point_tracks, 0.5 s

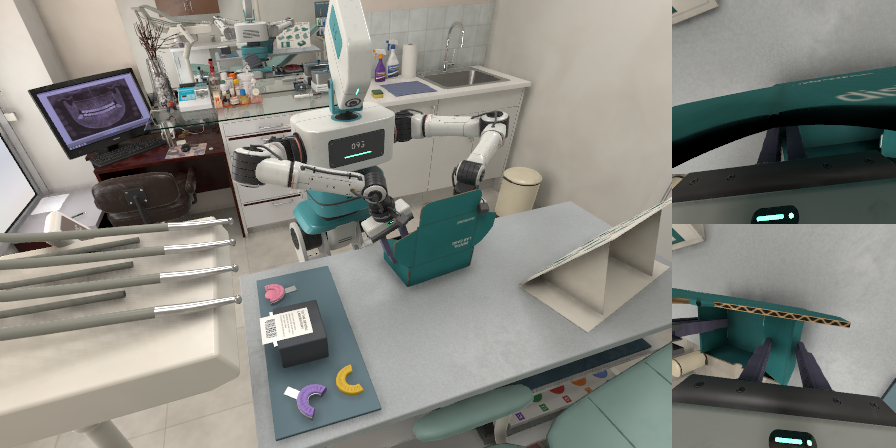R 188 86 1032, 37 68 64, -85 52 -7, 45. L 376 73 1113, 4 82 57, -92 25 -29, 9. Base. Camera 742, -4 -82 -58
0: (388.4, 224.9, 0.955)
1: (409.0, 246.7, 1.034)
2: (390.2, 258.6, 1.030)
10: (460.8, 214.3, 1.045)
11: (450.9, 247.4, 1.109)
12: (458.5, 244.9, 1.117)
base: (0.000, 0.000, 0.000)

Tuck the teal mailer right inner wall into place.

0: (402.5, 227.2, 0.980)
1: (408.8, 257.2, 1.058)
2: (390.7, 263.0, 1.040)
10: (460.1, 215.8, 1.049)
11: (450.5, 248.5, 1.114)
12: (457.3, 246.3, 1.121)
